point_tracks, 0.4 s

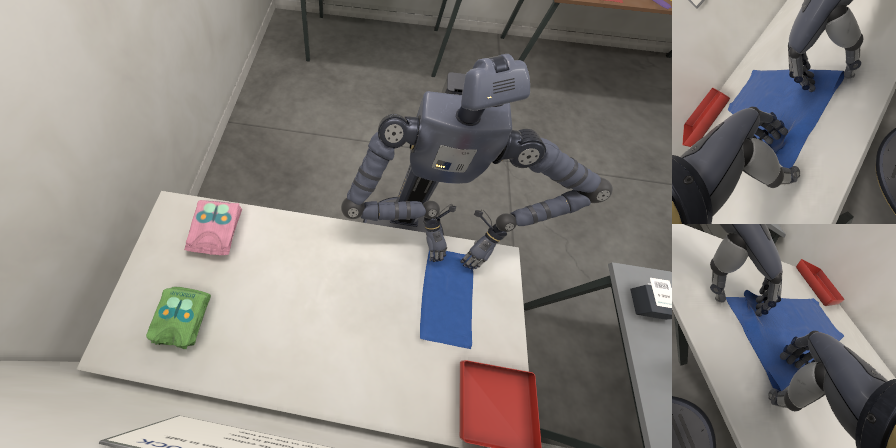R 436 117 1359, 2 49 87, 37 81 -46, 51, tips 14 14 124, 21 80 125, 4 80 126, -13 80 122, -27 82 110. L 578 143 1348, -5 47 88, 67 -64 38, 55, tips 14 -12 124, 21 -81 125, 4 -82 125, -13 -80 122, -27 -82 109. Base. Camera 1298, 1 -42 -91
0: (441.3, 237.3, 1.254)
1: (429.6, 242.7, 1.375)
2: (437.9, 256.3, 1.343)
3: (0.014, 0.014, 0.124)
4: (0.021, 0.080, 0.125)
5: (0.004, 0.080, 0.126)
6: (-0.013, 0.080, 0.122)
7: (-0.027, 0.082, 0.110)
10: (479.8, 244.6, 1.242)
11: (471.3, 250.0, 1.362)
12: (462.7, 261.6, 1.334)
13: (0.014, -0.012, 0.124)
14: (0.021, -0.081, 0.125)
15: (0.004, -0.082, 0.125)
16: (-0.013, -0.080, 0.122)
17: (-0.027, -0.082, 0.109)
base: (0.000, 0.000, 0.000)

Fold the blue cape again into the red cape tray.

0: (441.7, 238.8, 1.254)
1: (431.0, 245.5, 1.371)
2: (436.9, 255.4, 1.349)
3: (0.015, 0.027, 0.123)
4: (0.021, 0.073, 0.124)
5: (0.004, 0.075, 0.125)
6: (-0.013, 0.075, 0.122)
7: (-0.027, 0.077, 0.110)
10: (479.1, 245.9, 1.241)
11: (469.7, 252.3, 1.358)
12: (463.1, 261.0, 1.337)
13: (0.015, -0.025, 0.123)
14: (0.021, -0.074, 0.125)
15: (0.004, -0.078, 0.124)
16: (-0.013, -0.076, 0.122)
17: (-0.028, -0.077, 0.109)
